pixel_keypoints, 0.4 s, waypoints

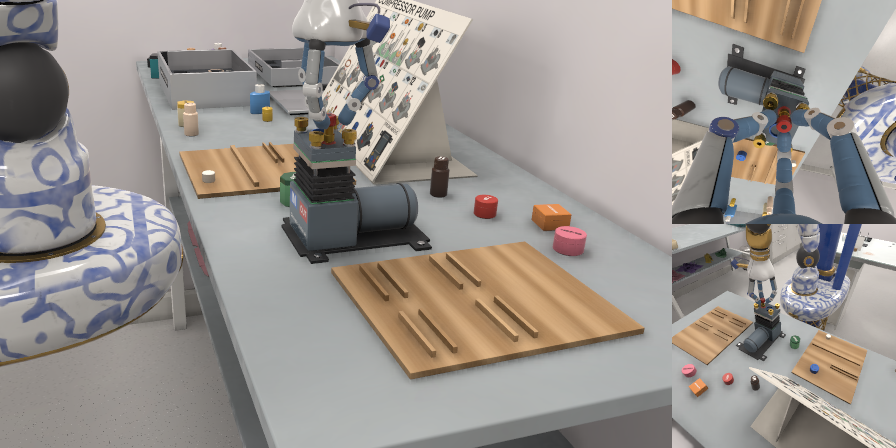R -8 -137 880, -2 92 39, -99 2 -10, 22, tips 0 -19 146, 16 9 146, -16 10 147. Base. Camera 406, 3 -92 -40

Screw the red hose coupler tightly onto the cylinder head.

R494184497501334493485332501t500507500i496497500m503498500 B500500500
